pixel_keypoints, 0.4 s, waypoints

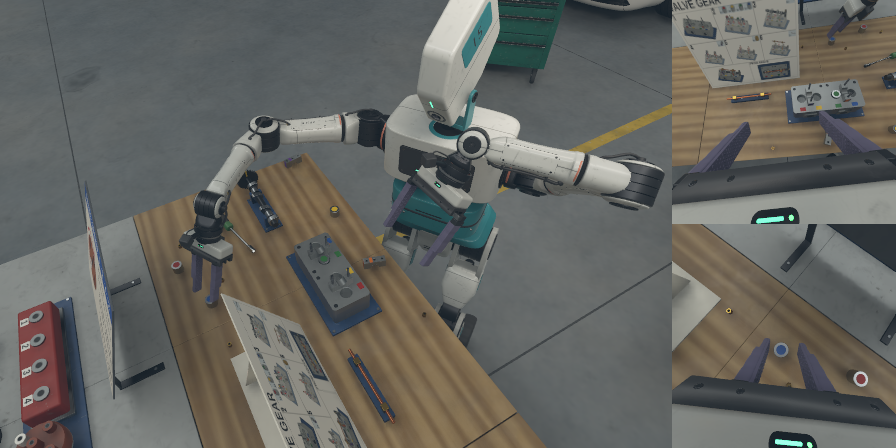R -350 182 1171, -17 88 44, -85 -36 39, 52. L 163 38 998, -45 79 42, -51 -62 60, 128. Base. Camera 1025, -5 -68 -73

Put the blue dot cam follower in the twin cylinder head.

R373544506381610505362593505 L598460500 B500500500
